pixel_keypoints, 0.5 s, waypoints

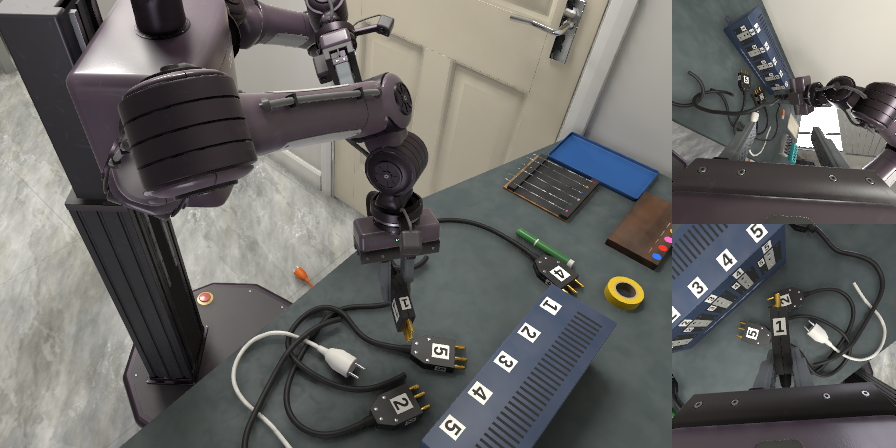R 88 97 808, 5 84 54, -98 15 -13, 19. L 32 -177 875, 23 93 -29, -18 -26 -95, 74. Camera 1609, 1 -68 -73

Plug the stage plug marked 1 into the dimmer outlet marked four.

R547595564571681547562692543 L502240499
